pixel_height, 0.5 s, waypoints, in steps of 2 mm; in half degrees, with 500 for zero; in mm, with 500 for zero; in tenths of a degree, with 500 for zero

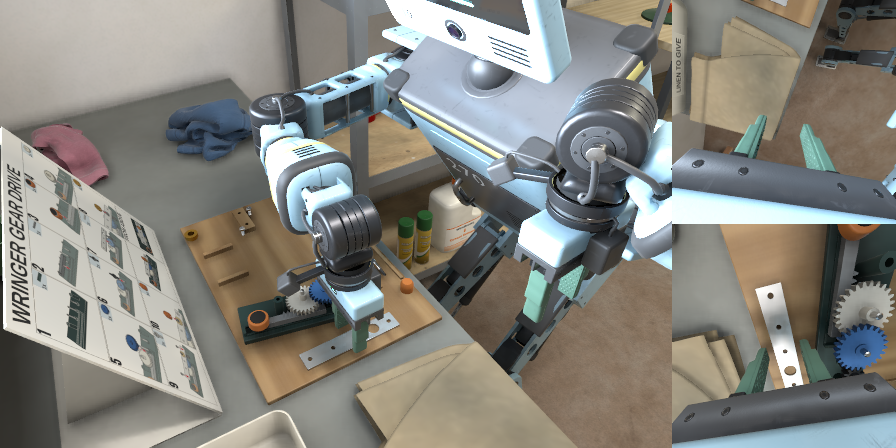R -5 634 511, 0 100 0, -49 0 87, 43. L 220 439 394, 0 100 0, 83 0 56, 48. Base. Camera 1466, -3 64 77, 100 4 0

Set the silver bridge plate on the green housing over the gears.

R349335411 L551296513 B500500500
